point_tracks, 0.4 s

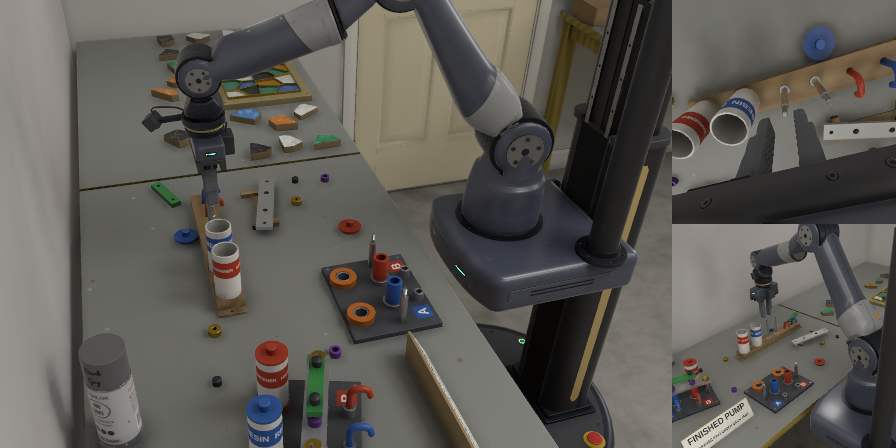R -216 -54 1237, -2 82 57, -29 -55 78, 22. Base. Camera 808, 2 -82 -57
0: (203.9, 129.6, 1.169)
1: (212.0, 198.0, 1.221)
2: (208.3, 185.3, 1.254)
base: (0.000, 0.000, 0.000)

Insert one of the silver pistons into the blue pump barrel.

0: (205.3, 145.0, 1.186)
1: (213.3, 211.8, 1.238)
2: (209.6, 198.9, 1.271)
